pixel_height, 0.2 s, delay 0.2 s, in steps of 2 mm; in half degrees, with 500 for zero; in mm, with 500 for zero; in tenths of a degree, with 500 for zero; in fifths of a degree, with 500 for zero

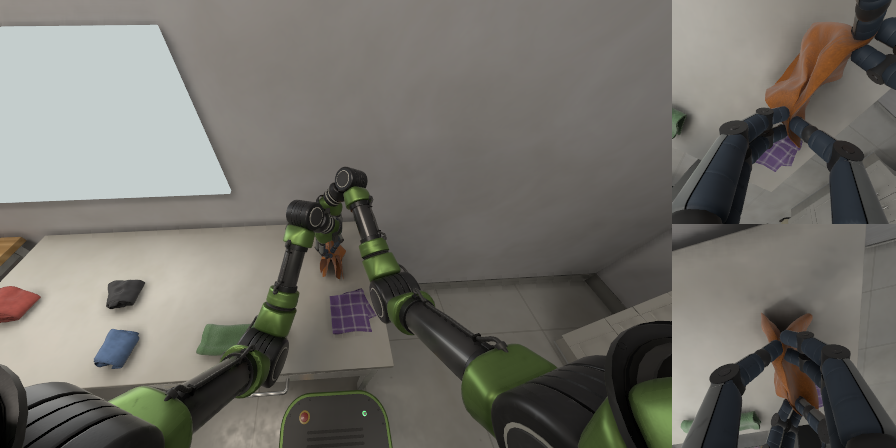R -21 658 554, 2 100 0, 100 -2 -7, 0, tips 0 -9 145, 12 5 147, -12 6 147. L -24 657 447, -2 100 -1, 82 2 57, 0, tips 0 15 146, 12 -2 146, -12 -1 147. Base. Head -3 49. Camera 1600, 0 75 66, 100 0 0

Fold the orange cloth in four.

R330223482500500500500t500512494i500489495m500490495 L329248482500500500500t500486494i500508496m500510495 E499501
